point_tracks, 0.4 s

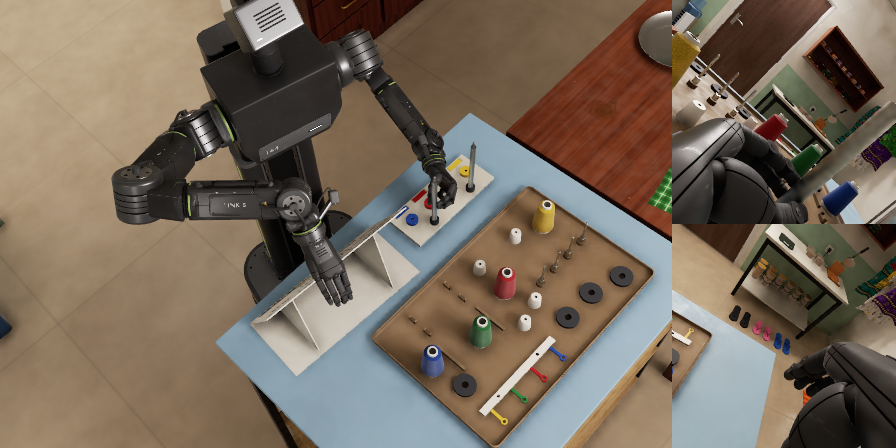R -2 109 1517, 10 53 84, 49 71 -50, 81, tips 13 -10 103, 18 89 104, 3 90 105, -11 90 102, -24 88 86. L 258 -56 1966, -44 79 -43, -89 -32 33, 10, tips 12 -27 105, 20 -50 105, 5 -50 104, -8 -36 47, -18 -35 43. Base. Camera 1763, -11 -53 -84
0: (327.4, 247.4, 1.416)
1: (322.0, 258.9, 1.543)
2: (346.8, 296.4, 1.492)
3: (0.013, -0.010, 0.103)
4: (0.018, 0.089, 0.104)
5: (0.003, 0.090, 0.105)
6: (-0.011, 0.090, 0.102)
7: (-0.024, 0.088, 0.086)
10: (452.0, 166.4, 2.017)
11: (429.2, 199.6, 1.971)
12: (440.0, 203.3, 1.961)
13: (0.012, -0.027, 0.105)
14: (0.020, -0.050, 0.105)
15: (0.005, -0.050, 0.104)
16: (-0.008, -0.036, 0.047)
17: (-0.018, -0.035, 0.043)
base: (0.000, 0.000, 0.000)

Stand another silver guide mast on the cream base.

0: (327.4, 247.3, 1.416)
1: (322.0, 258.9, 1.543)
2: (346.8, 296.3, 1.492)
10: (452.3, 165.8, 2.016)
11: (427.6, 198.5, 1.972)
12: (442.0, 203.3, 1.959)
13: (0.012, -0.020, 0.104)
14: (0.020, -0.058, 0.105)
15: (0.005, -0.057, 0.105)
16: (-0.008, -0.036, 0.046)
17: (-0.018, -0.034, 0.045)
